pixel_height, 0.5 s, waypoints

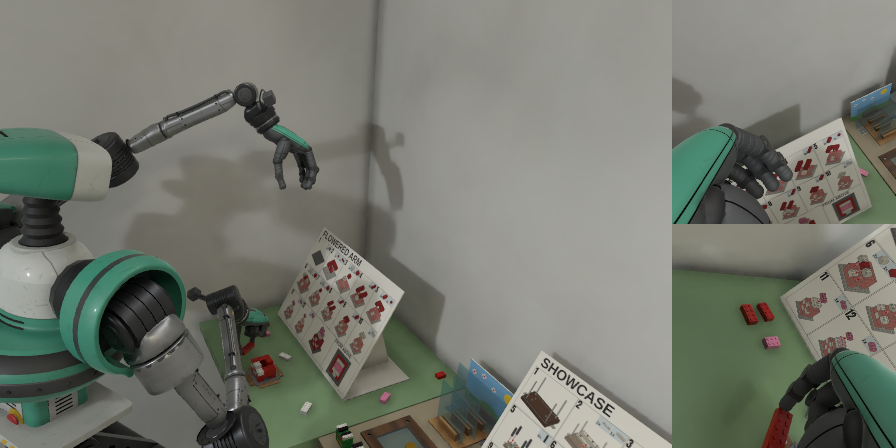R -203 814 1144, -2 100 3, 43 -2 90, 28, tips 15 17 124, 15 74 125, 7 45 63, -10 41 57, -21 41 51. L -79 379 1146, 5 94 -35, -91 -10 -40, 45, tips 15 -17 124, 21 -77 125, 4 -77 125, -13 -77 122, -28 -80 109. Base. Camera 878, 1 38 92, 100 -3 0

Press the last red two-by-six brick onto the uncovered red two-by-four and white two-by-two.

R264355065498563500485t501512498i501489498m500501499r500501499l501500500 L294183500500500500501t500500500i500500500m500500500l500500500 B500500500
